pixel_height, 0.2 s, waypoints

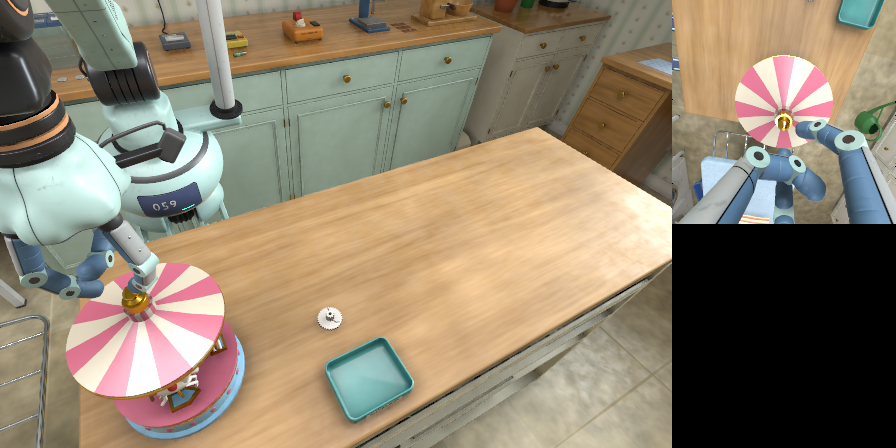R -209 292 212, 0 100 0, 15 0 -99, 33, tips 0 28 100, 20 12 147, -19 11 147. Base. Camera 548, 2 71 70, 100 -3 0

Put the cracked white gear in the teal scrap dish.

R115267263500500500499t500500499i500499500m500500500 B500500500
